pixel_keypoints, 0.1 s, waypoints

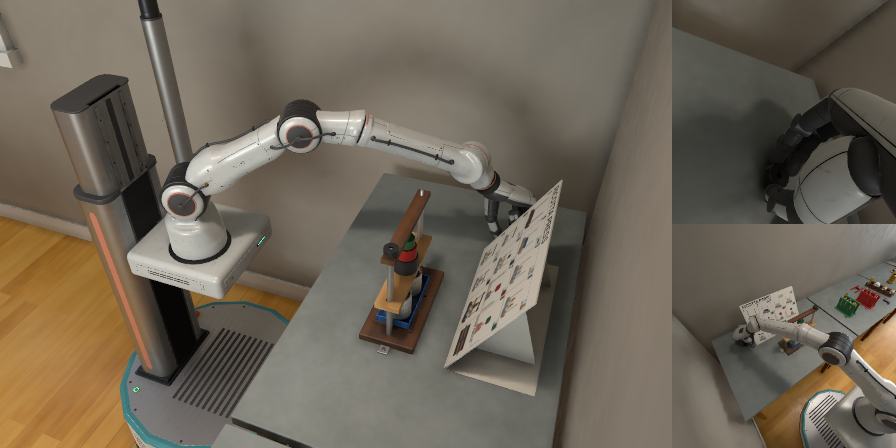R 463 27 1590, 12 87 48, 89 -31 33, 22, tips 22 47 174, 33 92 177, 8 90 176, -14 57 86, -30 57 78. Base. Camera 1055, -4 -78 -62

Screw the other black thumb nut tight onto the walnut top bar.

R669454500664516501672511498t502517495i498487497m500490497r500501495l500502496 B500500500
